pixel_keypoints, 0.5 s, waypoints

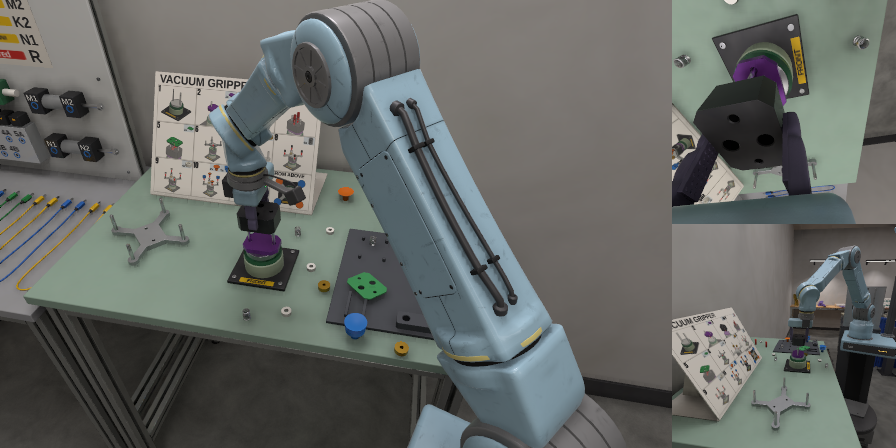R -152 -4 815, -1 78 62, -19 61 -77, 56. Base. Camera 651, 2 -78 -62

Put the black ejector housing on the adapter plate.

R412442534425504526413537537
